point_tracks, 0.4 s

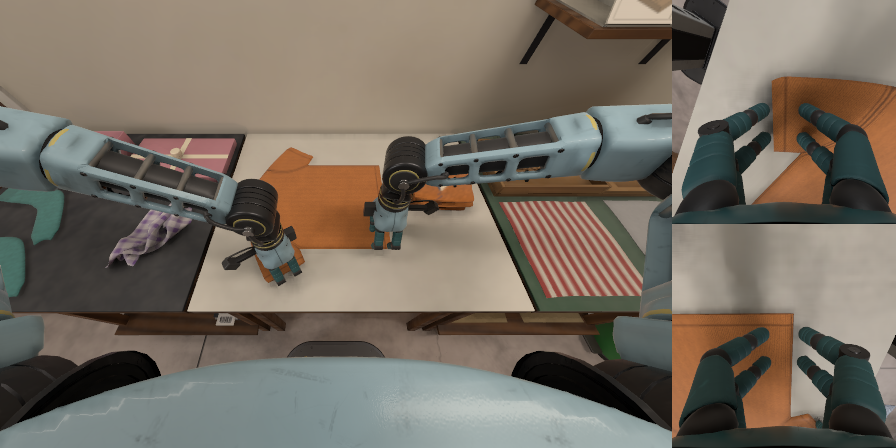R 109 29 537, 0 54 84, 0 84 -54, 30, tips 19 -23 131, 19 23 131, -19 23 131, -19 -23 131. L -124 96 522, 0 54 84, -54 -71 45, 29, tips 19 23 131, 19 -23 131, -19 -23 131, -19 23 131. Base. Head 0 57. Camera 513, 0 -54 -84
0: (390.9, 204.2, 0.436)
1: (379.3, 226.1, 0.551)
2: (381.7, 244.1, 0.524)
3: (0.019, -0.023, 0.131)
4: (0.019, 0.023, 0.131)
5: (-0.019, 0.023, 0.131)
6: (-0.019, -0.023, 0.131)
10: (269.1, 239.7, 0.421)
11: (277.2, 256.0, 0.534)
12: (286.4, 272.7, 0.511)
13: (0.019, 0.023, 0.131)
14: (0.019, -0.023, 0.131)
15: (-0.019, -0.023, 0.131)
16: (-0.019, 0.023, 0.131)
base: (0.000, 0.000, 0.000)
head: (0.001, 0.999)

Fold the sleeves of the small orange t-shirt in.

0: (388.7, 211.7, 0.458)
1: (377.9, 231.2, 0.572)
2: (380.1, 248.8, 0.545)
10: (269.9, 240.6, 0.425)
11: (277.8, 256.5, 0.537)
12: (287.0, 273.3, 0.515)
